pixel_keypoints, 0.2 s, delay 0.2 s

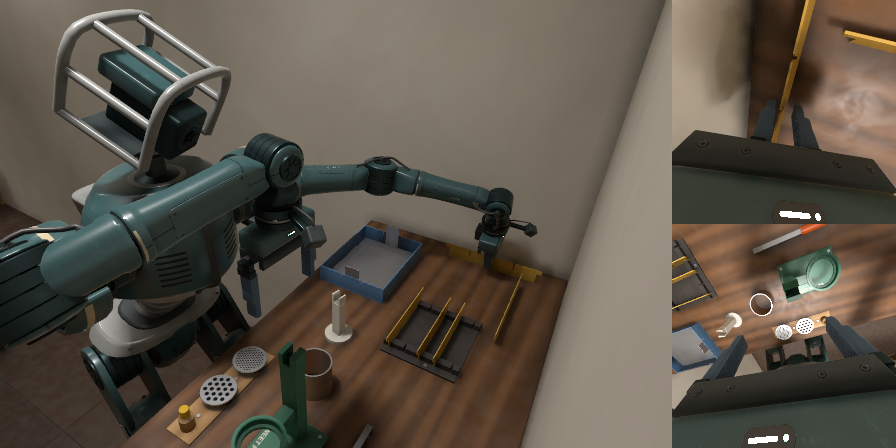R -82 97 684, -1 86 51, -60 41 -69, 110. L 423 99 1227, 13 71 69, -51 64 -57, 24. Base. Camera 741, 1 -86 -51

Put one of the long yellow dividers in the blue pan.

R441492500 L657506500650555506653548495 B500500500
